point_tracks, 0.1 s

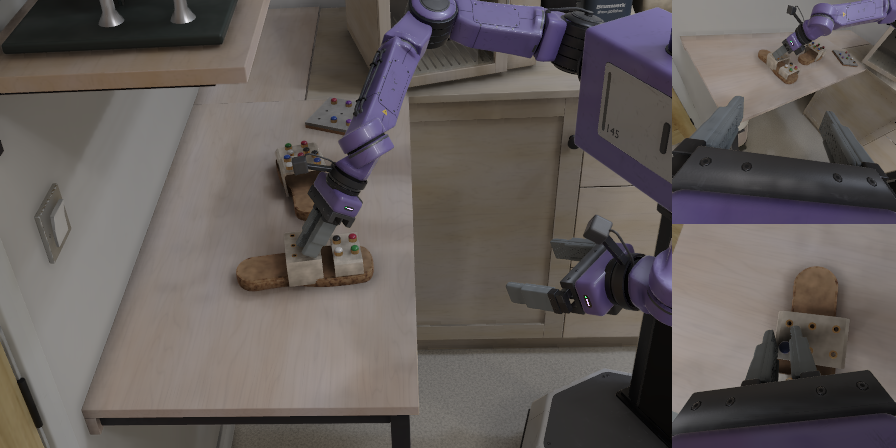R -48 37 1533, -47 82 33, -39 -53 76, 19. L 274 62 1177, -61 -5 79, 68 -54 49, 94. Camera 1024, -7 -80 -59
0: (340.1, 187.1, 1.494)
1: (311.7, 250.4, 1.518)
2: (303.6, 238.3, 1.547)
10: (616.3, 278.7, 1.082)
11: (562.6, 246.2, 1.205)
12: (514.3, 294.1, 1.149)

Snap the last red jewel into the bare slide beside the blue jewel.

0: (341.3, 185.1, 1.491)
1: (313.9, 250.2, 1.512)
2: (303.6, 235.0, 1.549)
10: (617.8, 277.9, 1.082)
11: (563.8, 245.5, 1.205)
12: (515.6, 293.3, 1.149)
